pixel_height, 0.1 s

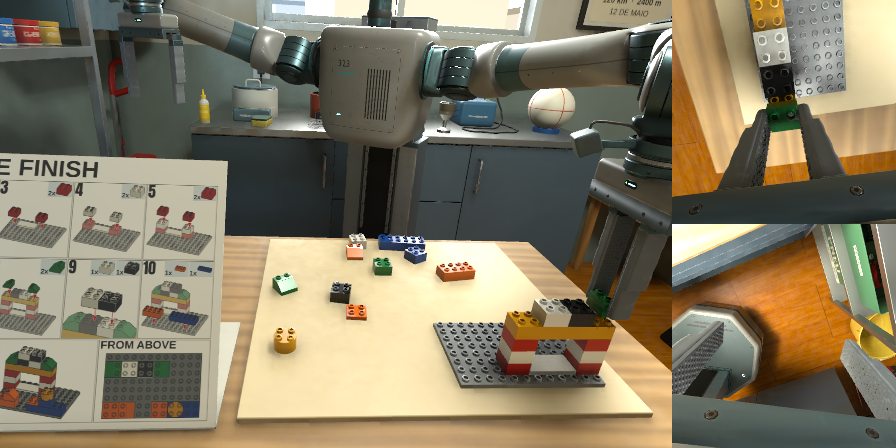R -402 128 991, 0 100 0, -90 0 44, 128. L 358 278 449, 0 100 0, -6 0 100, 31. Base. Camera 399, 2 39 92, 100 -5 0

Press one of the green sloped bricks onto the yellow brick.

R155094271500500500500 L607303116500500500487 B500500500
